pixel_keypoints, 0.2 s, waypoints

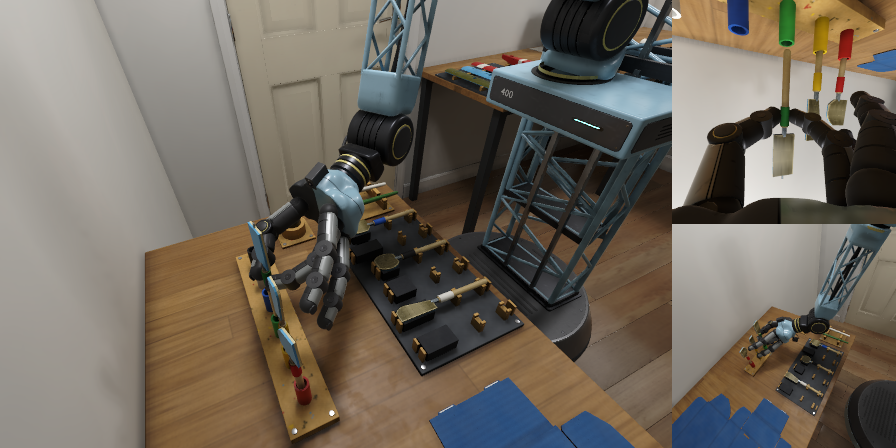R -90 66 465, -58 75 -31, 76 37 -53, 6, tips 0 -15 175, 30 95 176, 0 14 177, -30 95 177. Camera 495, -4 -77 -64

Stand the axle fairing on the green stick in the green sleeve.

R486477504430567501439577508t500521490i500500500m500467482r500500500
